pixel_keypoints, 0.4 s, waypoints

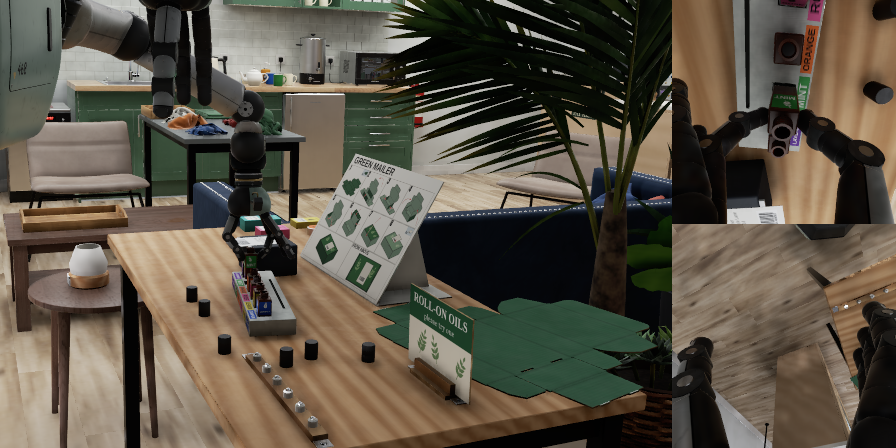R -165 -131 847, -4 97 22, -5 -22 97, 126, tips 0 -75 145, 23 74 147, 0 74 147, -23 74 147. L -185 65 1788, 1 99 12, -97 4 -23, 21, tips 0 19 144, 23 -86 142, 0 -19 146, -23 -81 144. Base. Camera 566, 3 -97 -22

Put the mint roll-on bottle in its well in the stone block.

R338133500328315500348300500t500500500i500500500m500500500r500500500 L413461499409545501420544499t500489496i500500500m500518493r500500500 B500500500
